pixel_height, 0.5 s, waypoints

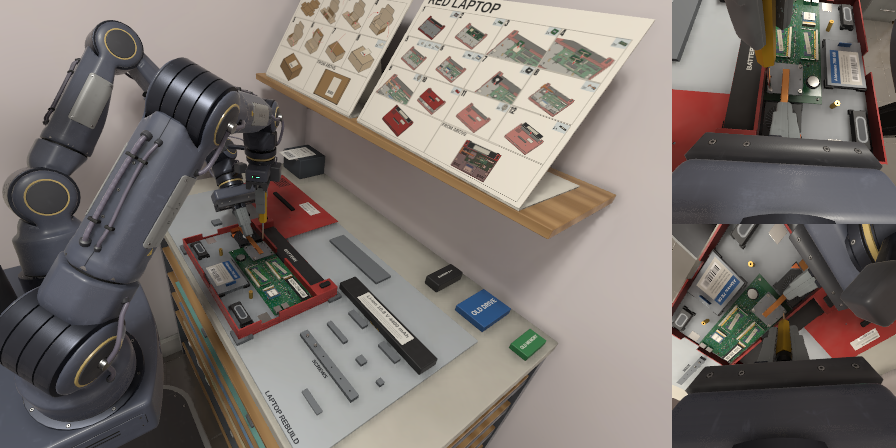R -135 477 769, 0 100 0, 2 0 100, 16. L -176 571 789, 42 70 -58, -81 0 -59, 0. Base. Camera 620, 5 55 83, 100 -10 0

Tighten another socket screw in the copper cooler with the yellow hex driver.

R261207137500486500484 L247231047500500500500 B500500500
